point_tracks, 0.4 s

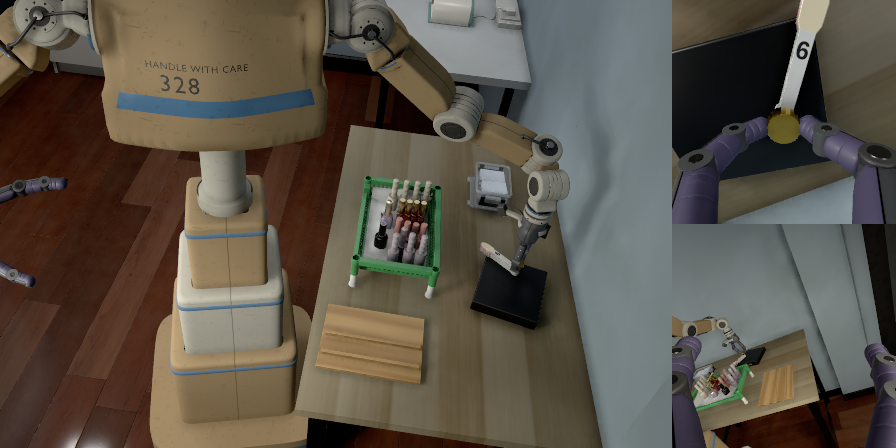R -416 9 889, 99 16 3, -14 92 -36, 126, tips 0 -74 146, 0 74 147. L 431 90 1487, -7 73 68, 54 -55 64, 20, tips 0 19 145, 0 -18 146. Base. Camera 1123, 7 -72 -69
0: (-45.0, 215.7, 0.885)
1: (56.0, 183.1, 0.915)
2: (23.9, 279.0, 0.863)
3: (0.000, -0.074, 0.146)
4: (0.000, 0.074, 0.147)
10: (532.0, 224.2, 1.405)
11: (520.7, 256.1, 1.500)
12: (514.7, 266.1, 1.474)
13: (0.000, 0.019, 0.145)
14: (0.000, -0.018, 0.146)
base: (0.000, 0.000, 0.000)

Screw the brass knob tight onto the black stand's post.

0: (-45.1, 215.8, 0.885)
1: (55.9, 183.1, 0.915)
2: (23.8, 279.1, 0.862)
10: (532.2, 224.0, 1.405)
11: (521.8, 259.2, 1.492)
12: (513.6, 262.4, 1.482)
13: (0.000, -0.010, 0.130)
14: (0.000, 0.023, 0.121)
